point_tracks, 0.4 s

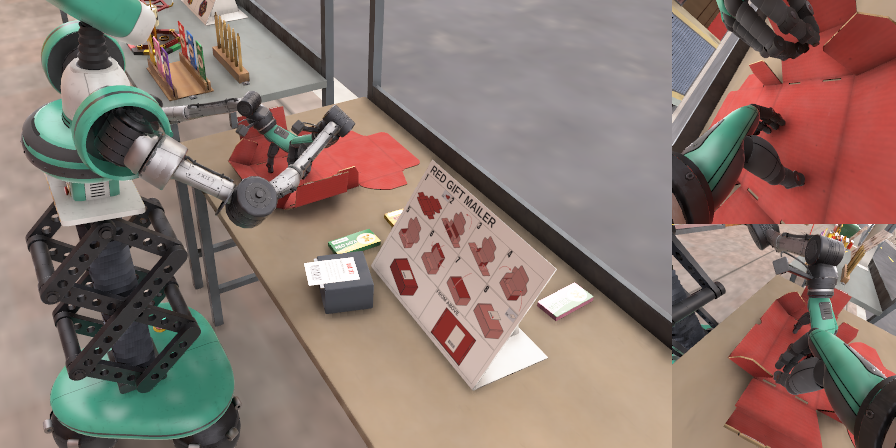R -108 -132 1835, -25 87 43, -53 -50 69, 2, tips 16 38 124, 21 54 126, 4 55 124, -13 54 122, -28 51 109. L -139 -150 1993, 2 79 61, -95 -17 25, 85, tips 16 3 124, 21 -96 125, 5 -97 125, -12 -96 122, -28 -97 106. Base. Camera 1111, 0 -79 -61
0: (304.2, 131.2, 1.783)
1: (296.0, 175.0, 1.827)
2: (292.0, 171.3, 1.842)
3: (0.016, 0.038, 0.124)
4: (0.021, 0.054, 0.126)
5: (0.004, 0.055, 0.124)
6: (-0.013, 0.054, 0.122)
7: (-0.028, 0.051, 0.109)
10: (283.7, 134.2, 1.920)
11: (269.4, 168.0, 2.006)
12: (303.6, 173.4, 1.980)
13: (0.016, 0.003, 0.124)
14: (0.021, -0.096, 0.125)
15: (0.005, -0.097, 0.125)
16: (-0.012, -0.096, 0.122)
17: (-0.028, -0.097, 0.106)
base: (0.000, 0.000, 0.000)

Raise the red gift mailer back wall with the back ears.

0: (319.9, 116.5, 1.771)
1: (321.3, 161.3, 1.824)
2: (313.1, 154.8, 1.851)
3: (0.016, 0.027, 0.124)
4: (0.021, 0.066, 0.125)
5: (0.004, 0.067, 0.125)
6: (-0.013, 0.067, 0.122)
7: (-0.028, 0.067, 0.109)
10: (283.9, 137.5, 1.925)
11: (268.3, 170.7, 2.011)
12: (303.2, 176.9, 1.985)
13: (0.016, 0.004, 0.124)
15: (0.006, -0.099, 0.126)
16: (-0.013, -0.096, 0.122)
